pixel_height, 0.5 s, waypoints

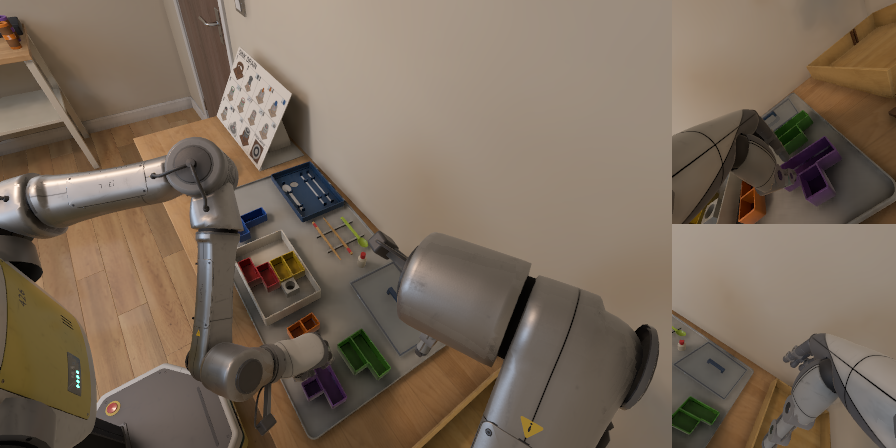R 184 414 189, 0 100 0, 84 0 54, 104, tips 9 -10 133, 25 112 135, 7 113 135, -11 113 131. L 2 733 216, 15 98 9, -85 17 -50, 5, tips 16 -35 134, 17 -66 135, 6 -47 80, -11 -43 71. Base. Camera 802, 4 76 65, 100 -6 0

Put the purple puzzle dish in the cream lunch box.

R451318388 L319377063499500499501t500500500i500500500m500500500r500500500 B500500500
